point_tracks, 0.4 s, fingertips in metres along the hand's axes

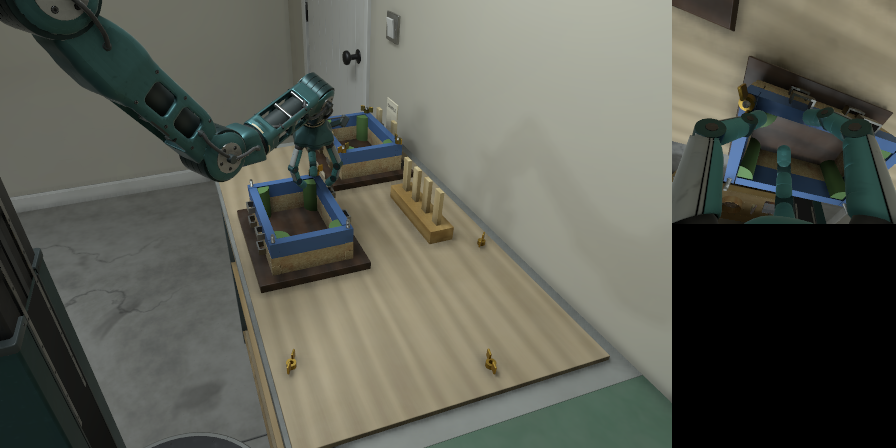R -50 -111 1186, 2 83 56, 15 55 -82, 51, tips 0 -32 152, 30 17 153, -30 17 152. Base. Camera 709, -2 -83 -56
0: (311.9, 129.9, 1.119)
1: (312.5, 169.8, 1.215)
2: (315.9, 183.9, 1.157)
3 thumb: (0.000, -0.032, 0.152)
4 index: (0.030, 0.017, 0.153)
5 middle: (-0.030, 0.017, 0.152)
base: (0.000, 0.000, 0.000)

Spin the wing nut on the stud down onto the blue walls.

0: (308.1, 124.7, 1.146)
1: (308.7, 164.2, 1.242)
2: (312.0, 177.8, 1.184)
3 thumb: (0.000, -0.034, 0.152)
